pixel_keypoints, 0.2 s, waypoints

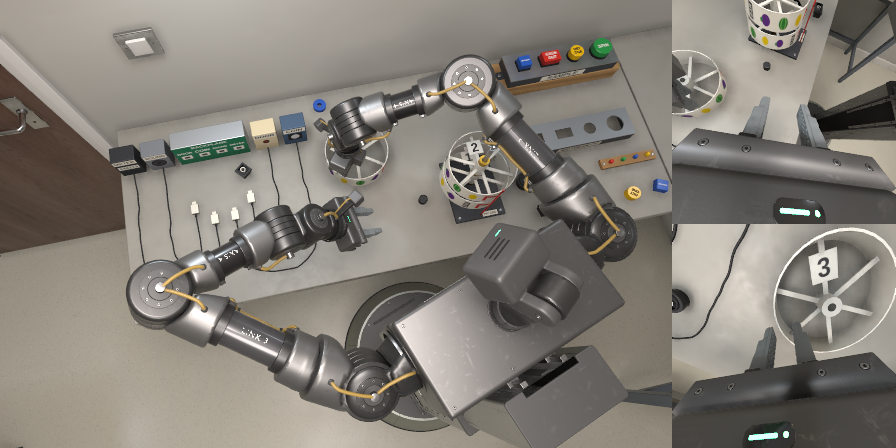R 28 -150 1270, 1 28 96, 45 -86 25, 24. L 82 -5 1108, 66 -5 75, 37 89 -26, 39. Base. Camera 1269, 0 -28 -96

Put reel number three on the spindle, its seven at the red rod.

R504390506500429506508409506 L500499500539513500529479500 B501500500
